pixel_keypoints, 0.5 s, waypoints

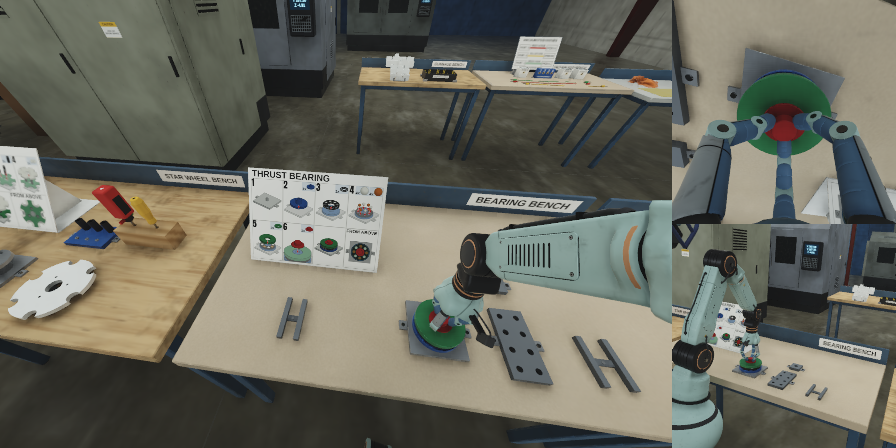R 262 232 564, 0 71 70, -93 -26 27, 23, tips 0 -19 145, 17 10 145, -17 10 145. Base. Camera 632, 0 -71 -70

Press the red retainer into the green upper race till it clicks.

R623601497611641501599634494t500510496i486491493m514492493 B500500500
